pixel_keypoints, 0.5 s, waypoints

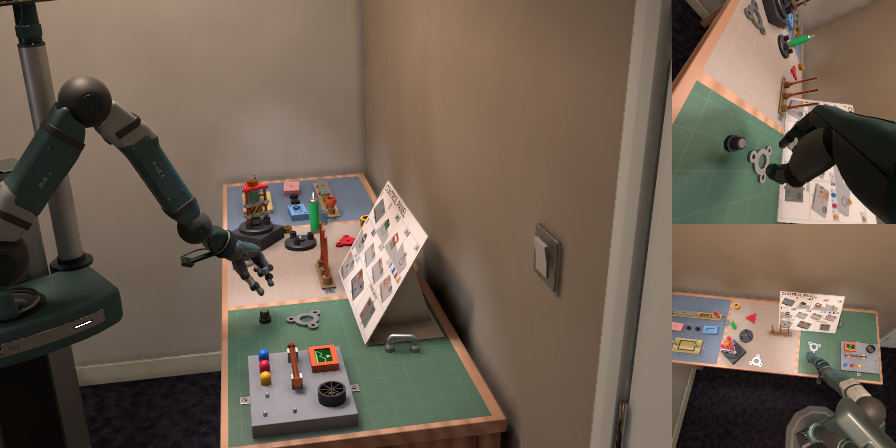R -168 145 1743, 51 85 13, 42 -38 83, 17, tips 15 24 124, 15 70 125, 6 43 74. Base. Camera 867, -4 -93 -36

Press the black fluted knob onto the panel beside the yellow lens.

R399538513424604513430594513t501499500i500500500m500500500 B500500500
